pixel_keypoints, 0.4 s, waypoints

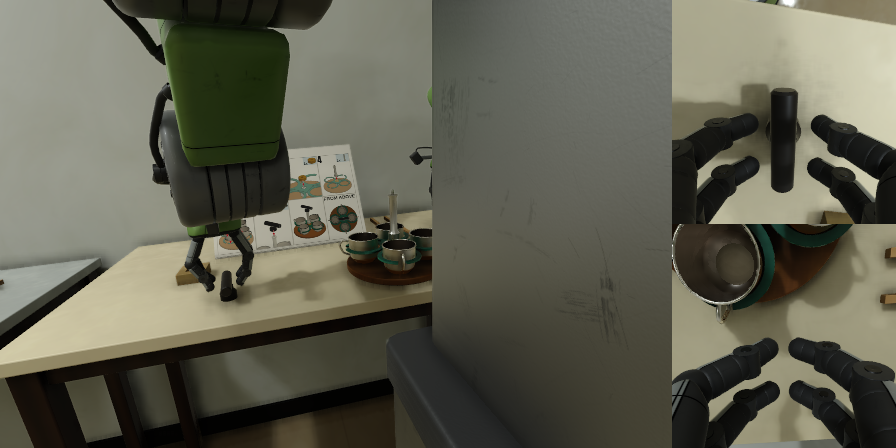R 264 -36 732, 8 96 26, -14 -25 96, 7, tips 19 -11 147, 18 11 147, -18 11 147, -18 -12 147. L -213 103 602, 8 96 26, -95 15 -28, 38, tips 18 27 147, 18 -27 147, -18 -27 147, -18 27 147. Base. Camera 1080, -8 -96 -26

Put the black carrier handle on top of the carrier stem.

R612398500t500500500i500500500m500500500r500500500 L379491501372587500406577503t500500500i500499500m500500500r500500500 B500500500
